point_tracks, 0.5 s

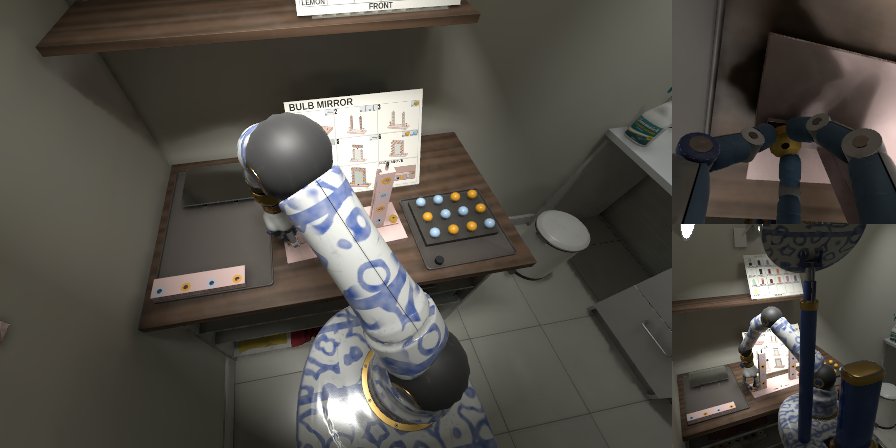R -129 40 836, 13 57 81, 99 -3 -14, 17, tips 0 -15 145, 16 1 145, -12 13 144. Base. Head -10 55. Camera 756, 0 -57 -82
0: (278.0, 211.6, 0.739)
1: (284.0, 237.0, 0.839)
2: (296.3, 236.8, 0.833)
3: (0.000, -0.015, 0.145)
4: (0.016, 0.001, 0.145)
5: (-0.012, 0.013, 0.144)
base: (0.000, 0.000, 0.000)
head: (-0.171, 0.964)

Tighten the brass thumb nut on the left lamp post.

0: (278.8, 211.7, 0.740)
1: (284.6, 236.9, 0.840)
2: (296.9, 237.9, 0.832)
3: (0.002, 0.009, 0.130)
4: (-0.022, 0.002, 0.121)
5: (0.006, -0.017, 0.124)
head: (-0.169, 0.964)
